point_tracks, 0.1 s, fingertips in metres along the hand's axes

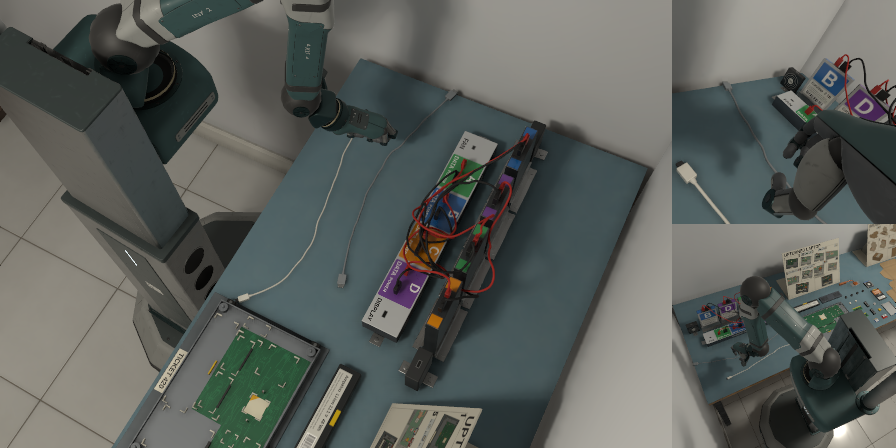R 75 -180 1616, 13 27 95, 97 15 -18, 13, tips 17 26 106, 18 65 107, 6 43 73. Base. Camera 1431, -7 -44 -89
0: (365.3, 114.5, 1.502)
1: (363.1, 136.5, 1.619)
2: (378.3, 138.6, 1.613)
3 thumb: (0.017, 0.026, 0.106)
4 index: (0.018, 0.065, 0.107)
5 middle: (0.006, 0.043, 0.073)
base: (0.000, 0.000, 0.000)

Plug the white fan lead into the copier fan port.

0: (357.0, 113.3, 1.526)
1: (359.9, 127.4, 1.646)
2: (373.3, 130.2, 1.639)
3 thumb: (0.018, 0.030, 0.105)
4 index: (0.018, 0.063, 0.106)
